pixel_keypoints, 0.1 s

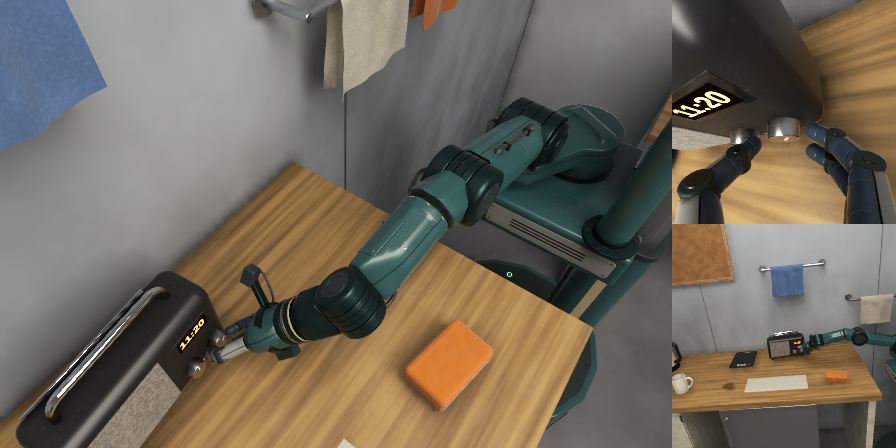R -159 172 698, -78 35 52, 44 -29 85, 36, tips 0 -26 122, 10 24 123, -10 25 123. Camera 714, -1 -61 -79

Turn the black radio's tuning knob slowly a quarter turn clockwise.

R449647502376691502401663502t500499500i500499500m500499500
